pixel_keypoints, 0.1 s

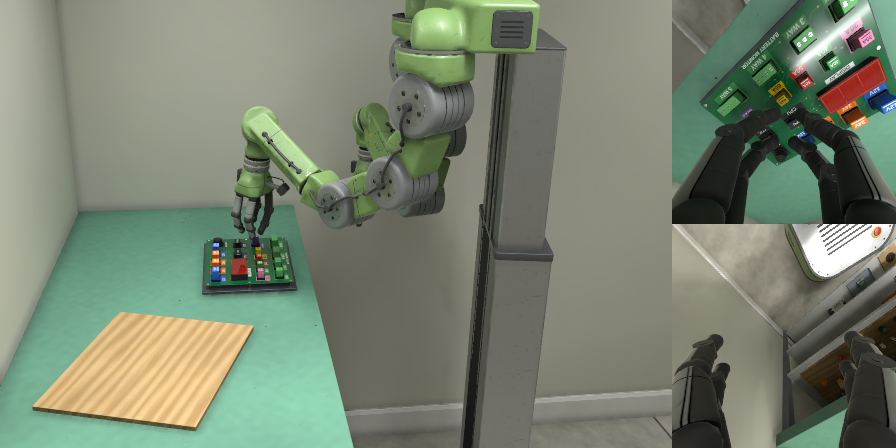R 85 -31 2162, -2 93 36, -54 30 -79, 126, tips 18 -74 147, 18 74 147, -18 74 147, -18 -74 147. L -199 8 1907, -11 90 42, -53 30 -79, 15, tips 18 19 151, 18 -11 150, -18 -13 150, -18 13 150. Base. Camera 805, 2 -93 -37

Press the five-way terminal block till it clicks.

R533417499545470499517493499 L430423478402506458440478505t500556495i500437497m500439497r500561497 B500500500
